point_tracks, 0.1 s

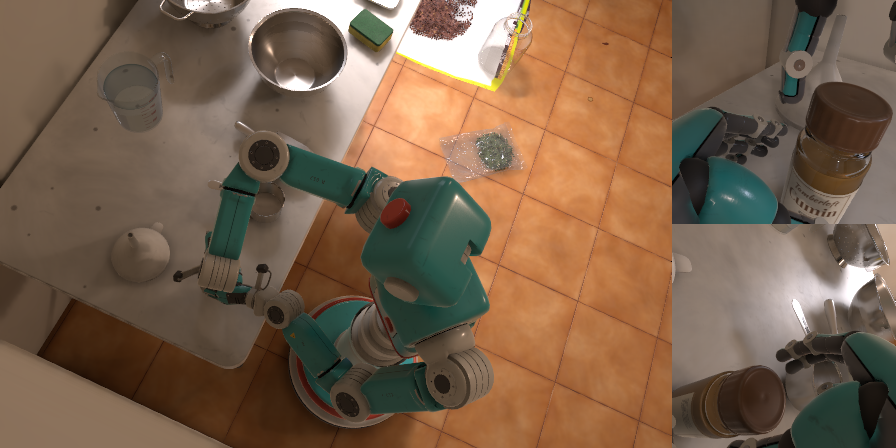R -231 55 1160, -13 35 93, -12 -94 33, 53, tips 10 0 82, 16 62 83, 4 62 83, -7 26 44, -14 26 39. L -229 92 1202, -43 -61 67, 90 -34 26, 62, tips 10 5 82, 14 -67 83, 3 -67 83, -8 -67 80, -19 -67 69. Camera 1235, 14 -35 -93
0: (210.0, 230.8, 1.049)
1: (214.7, 270.2, 1.148)
2: (212.6, 233.9, 1.172)
3: (0.010, 0.000, 0.082)
4: (0.016, 0.062, 0.083)
5: (0.004, 0.062, 0.083)
6: (-0.007, 0.026, 0.044)
7: (-0.014, 0.026, 0.039)
10: (238.3, 312.7, 1.121)
11: (238.5, 262.3, 1.212)
12: (198.7, 277.5, 1.191)
13: (0.010, 0.005, 0.082)
14: (0.014, -0.067, 0.083)
15: (0.003, -0.067, 0.083)
16: (-0.008, -0.067, 0.080)
17: (-0.019, -0.067, 0.069)

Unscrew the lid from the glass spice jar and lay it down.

0: (210.2, 232.4, 1.057)
1: (214.8, 271.3, 1.156)
2: (212.8, 235.4, 1.180)
3: (0.009, 0.000, 0.082)
6: (-0.007, 0.026, 0.043)
10: (235.5, 307.3, 1.130)
11: (235.9, 257.7, 1.221)
12: (196.4, 272.6, 1.200)
14: (0.014, -0.066, 0.083)
